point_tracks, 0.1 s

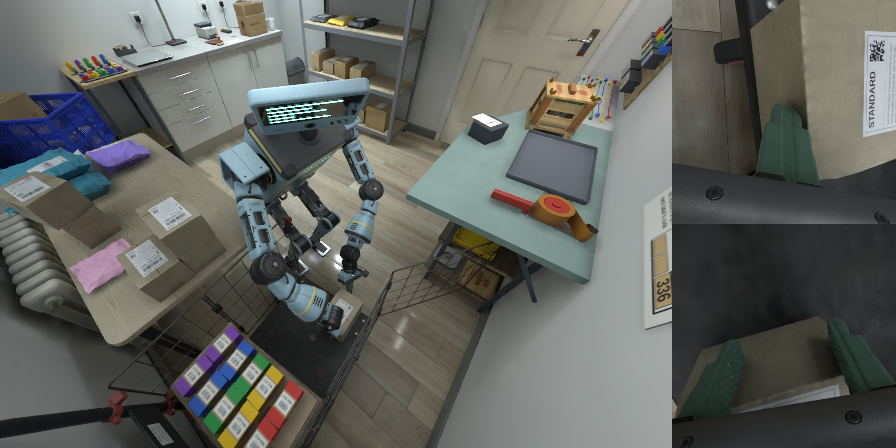R -46 470 1049, -17 59 79, -81 -54 23, 66. L 65 331 1146, 1 94 33, -76 22 -62, 0. Base. Camera 1490, -2 -64 -77
0: (328.5, 322.2, 0.954)
1: (332.3, 335.3, 1.039)
2: (316.9, 322.9, 1.058)
10: (348.8, 269.5, 1.107)
11: (347.0, 292.1, 1.140)
12: (350.0, 290.5, 1.153)
base: (0.000, 0.000, 0.000)

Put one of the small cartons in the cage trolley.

0: (330.6, 319.2, 0.963)
1: (334.4, 332.2, 1.049)
2: (318.8, 320.4, 1.067)
10: (347.1, 270.4, 1.099)
11: (344.6, 293.6, 1.128)
12: (347.7, 292.1, 1.141)
